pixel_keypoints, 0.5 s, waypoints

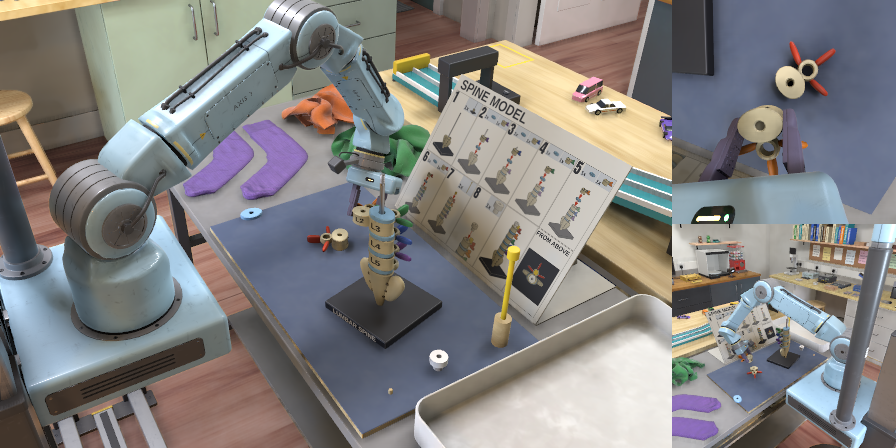R 37 -27 1413, -24 96 14, -86 -28 42, 43. Base. Camera 871, -2 -82 -58

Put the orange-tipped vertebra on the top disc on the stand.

R554306358545412362521397366
